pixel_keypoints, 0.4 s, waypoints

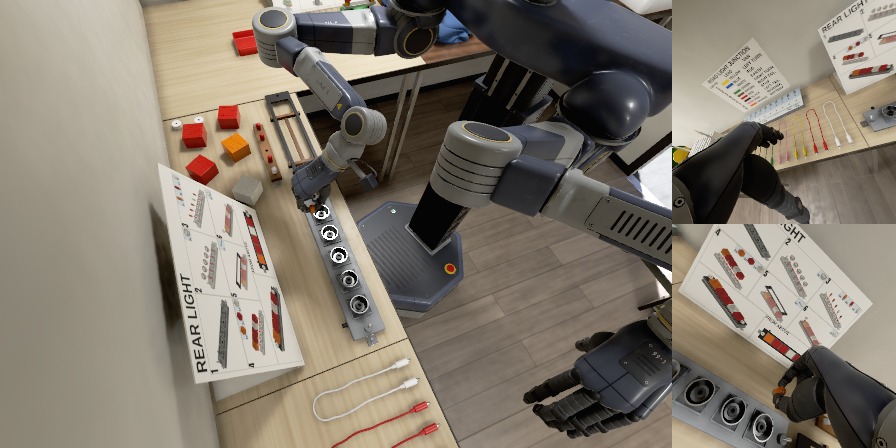R -56 -40 786, -4 48 87, -94 29 -20, 1, tips 15 35 124, 16 58 125, 7 45 63, -10 42 56, -22 42 51. L 311 206 465, -4 49 87, 79 -52 33, 96, tips 15 12 123, 21 -106 124, 4 -106 125, -13 -107 122, -28 -104 102. Base. Camera 792, 4 -49 -87

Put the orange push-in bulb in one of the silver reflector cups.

R512516408511552420505555421t501513496i502487495m500500500r500500500l500500500 L790704501 B500500500
